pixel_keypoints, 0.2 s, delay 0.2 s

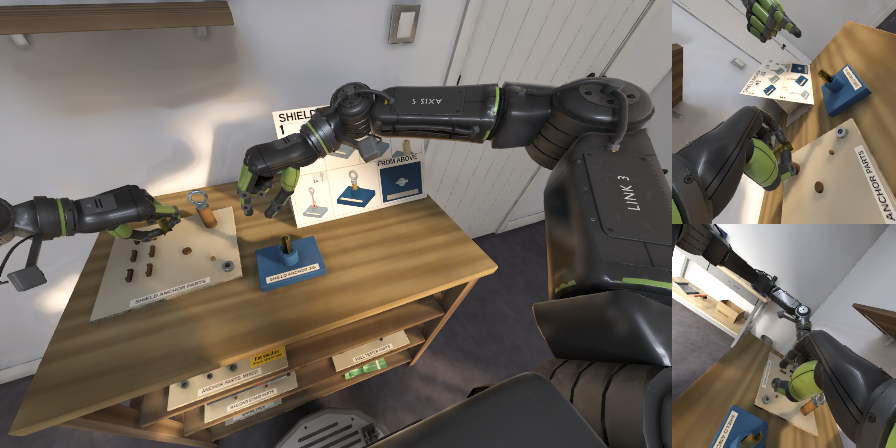R -128 -24 413, -40 79 47, -82 -8 -56, 9, tips 15 30 125, 15 63 125, 7 44 74, -10 40 66, -21 39 60. L -341 8 500, 16 32 93, -80 60 -7, 5, tips 18 -32 107, 19 -58 109, 7 -45 63, -10 -43 56, -22 -42 51. Base. Camera 498, 0 -70 -71

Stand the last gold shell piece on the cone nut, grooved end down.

R410371535379466473360459436t500500500i500500500m500500500r500500500l500500500 L258492373327515414335514403t500497498i500508496m500501500r500500500l501500500 B500500500
